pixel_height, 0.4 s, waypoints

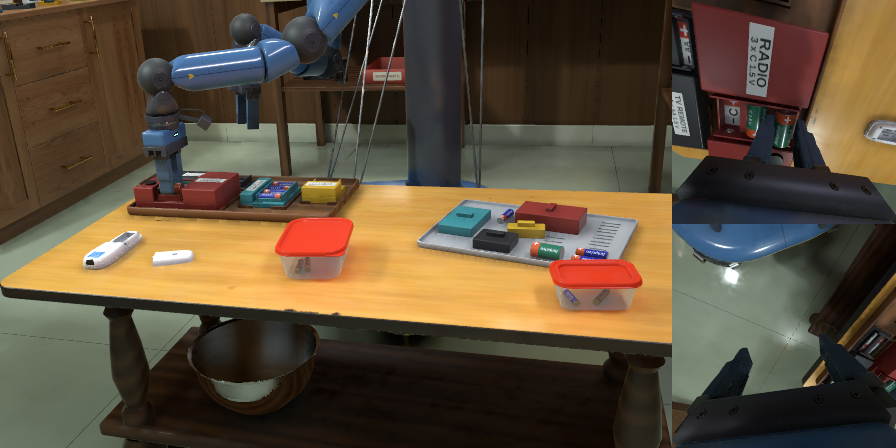R -248 399 1794, -7 99 -9, 36 -6 -93, 94. L -373 445 1452, -2 100 1, -29 0 -96, 29. Base. Camera 505, -2 36 93, 100 6 0

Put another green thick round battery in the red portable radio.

R246121106500500500500 L170180068500500500500 B500500500
